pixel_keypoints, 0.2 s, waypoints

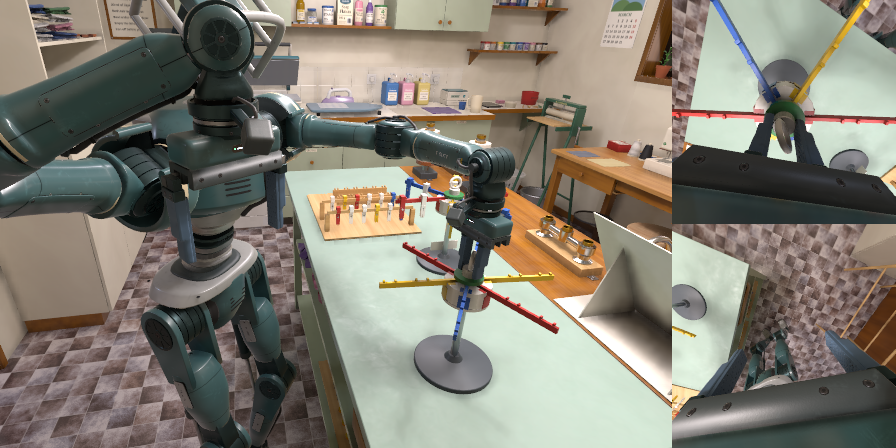R -119 10 479, -3 90 44, -69 30 -66, 110. L 265 86 803, -3 90 43, -44 -40 81, 29. Base. Camera 1511, 3 -90 -44

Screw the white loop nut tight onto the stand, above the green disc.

R390360500 L644481499620551511646577488 B500500500
